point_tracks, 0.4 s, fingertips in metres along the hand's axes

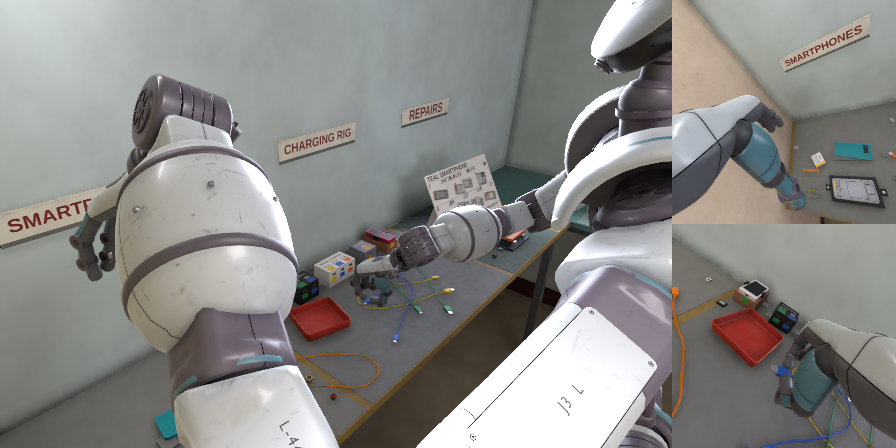R 93 218 1277, -5 88 47, -73 -35 58, 3, tips 24 41 133, 27 73 135, 9 56 79. L -268 66 631, 0 90 44, 95 13 -27, 119, tips 22 14 152, 30 -130 154, 6 -130 154. Base. Camera 825, 0 -90 -44
0: (371.9, 264.4, 1.221)
1: (371.1, 301.9, 1.270)
2: (364.9, 298.2, 1.284)
3 thumb: (0.024, 0.041, 0.133)
4 index: (0.027, 0.073, 0.135)
5 middle: (0.009, 0.056, 0.079)
10: (125.2, 190.4, 0.579)
11: (185.8, 278.5, 0.613)
12: (102.3, 262.7, 0.650)
13 thumb: (0.022, 0.014, 0.152)
14 index: (0.030, -0.130, 0.154)
15 middle: (0.006, -0.130, 0.154)
base: (0.000, 0.000, 0.000)

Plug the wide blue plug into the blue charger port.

0: (368.9, 255.4, 1.246)
1: (367.9, 292.3, 1.296)
2: (364.2, 288.5, 1.311)
3 thumb: (0.025, 0.051, 0.129)
4 index: (0.029, 0.064, 0.130)
10: (125.3, 190.2, 0.579)
11: (185.8, 278.4, 0.613)
12: (102.3, 262.5, 0.651)
